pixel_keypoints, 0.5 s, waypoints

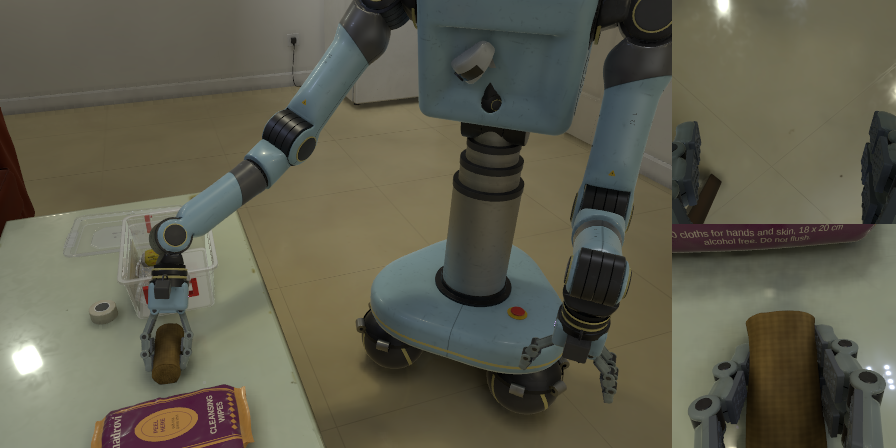R -302 251 964, 1 99 -15, -98 -2 -22, 42. L 367 248 867, 8 78 63, 90 22 -38, 104. Camera 1124, -1 -86 -51

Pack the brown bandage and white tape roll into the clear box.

R332604497347704497314706498 L741656500
